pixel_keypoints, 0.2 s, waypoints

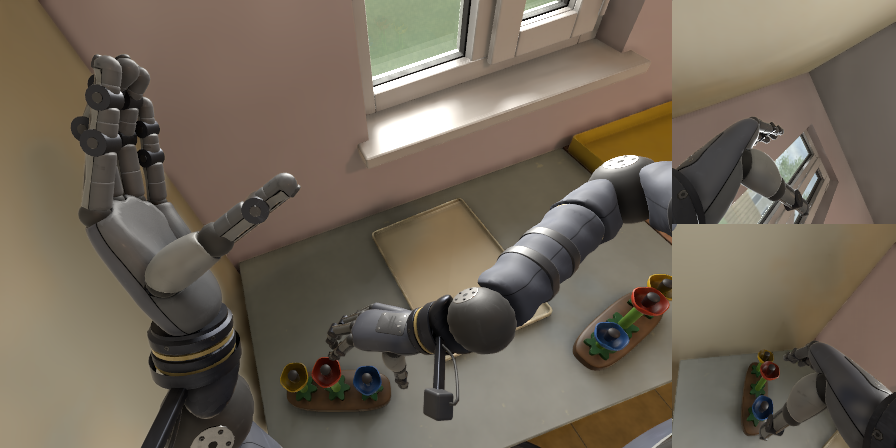R 47 218 577, -8 70 71, -91 -34 23, 96, tips 15 -12 123, 21 101 126, 4 107 125, -12 107 122, -28 104 102. L -83 -53 224, 56 -78 -28, 83 55 10, 96, tips 15 12 123, 21 -106 124, 4 -106 125, -13 -107 122, -28 -104 102. Camera 811, -17 -60 -78

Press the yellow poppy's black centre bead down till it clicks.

done
